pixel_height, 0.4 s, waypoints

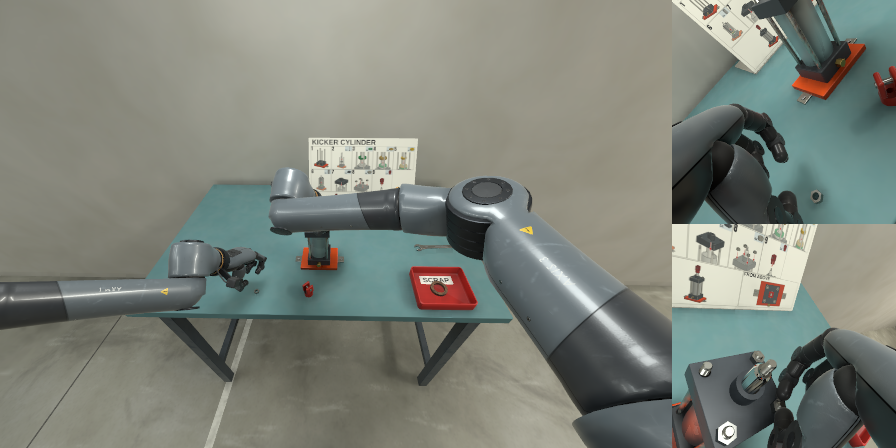R -22 475 501, 0 100 0, 81 0 59, 1, tips 17 31 107, 24 53 110, 6 44 67, -13 40 59. L -241 573 406, 0 100 0, -36 0 -93, 16, tips 17 -24 108, 26 -69 109, 6 -44 75, -13 -40 67. Base. Head 0 42. Camera 639, 0 67 74, 100 0 0

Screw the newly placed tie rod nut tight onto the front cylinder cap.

R327230162500528500499t503517492i499483488m500501497r500501498 L250277065t500500500i500500500m500500499r500500500 B500500500 E500500
